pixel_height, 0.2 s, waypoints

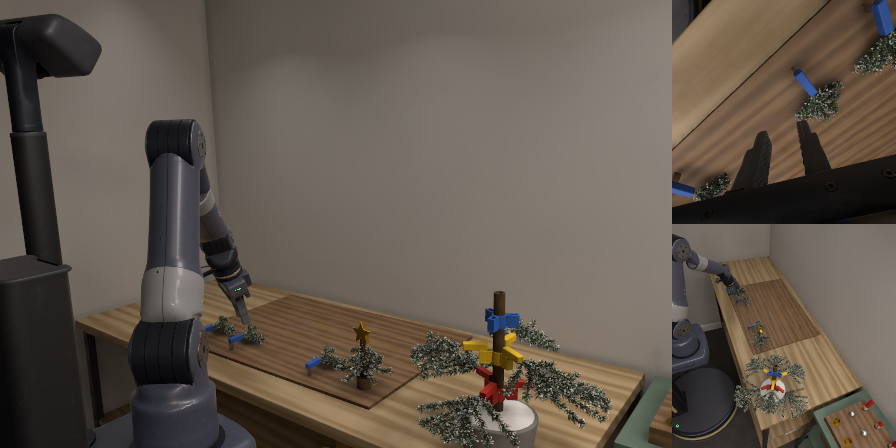R -251 476 1376, 17 94 28, -47 -17 87, 30. Base. Camera 590, -1 18 98, 100 4 0

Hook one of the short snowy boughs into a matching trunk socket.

R229313103498485492500 B500500500
